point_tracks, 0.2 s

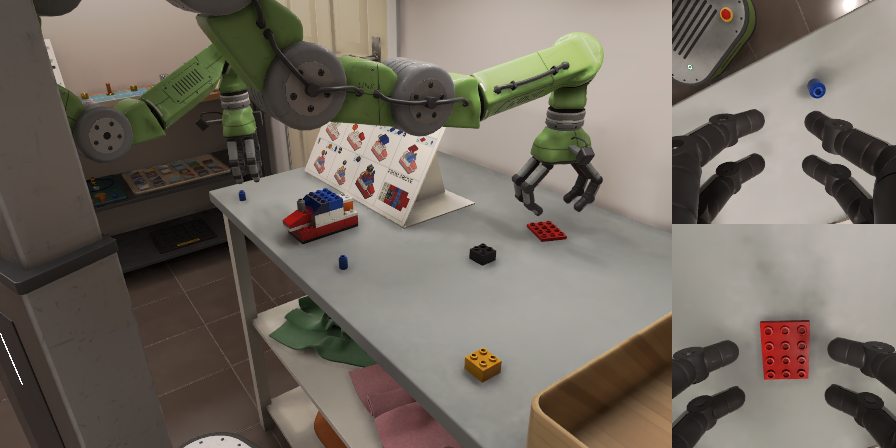R 393 -32 938, 6 89 45, -99 10 -6, 58, tips 18 -37 138, 18 37 137, -18 37 137, -18 -37 137. L -195 -113 1157, 10 90 43, -5 -42 90, 28, tips 18 22 147, 18 -22 147, -18 -22 147, -18 22 147. Base. Camera 469, -7 -90 -44
0: (560.8, 141.5, 0.885)
1: (572.9, 203.1, 0.941)
2: (531.4, 207.5, 0.935)
3: (0.018, -0.037, 0.138)
4: (0.018, 0.037, 0.137)
5: (-0.018, 0.037, 0.137)
6: (-0.018, -0.037, 0.137)
10: (238.0, 119.4, 1.105)
11: (248.7, 168.7, 1.178)
12: (246.5, 175.9, 1.135)
13: (0.018, 0.022, 0.147)
14: (0.018, -0.022, 0.147)
15: (-0.018, -0.022, 0.147)
16: (-0.018, 0.022, 0.147)
base: (0.000, 0.000, 0.000)

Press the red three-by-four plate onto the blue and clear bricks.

0: (561.0, 141.6, 0.885)
1: (573.0, 203.2, 0.941)
2: (531.5, 207.5, 0.936)
3: (0.018, -0.036, 0.137)
4: (0.018, 0.037, 0.138)
6: (-0.018, -0.036, 0.137)
10: (236.1, 124.6, 1.131)
11: (246.2, 172.3, 1.205)
12: (242.6, 179.8, 1.163)
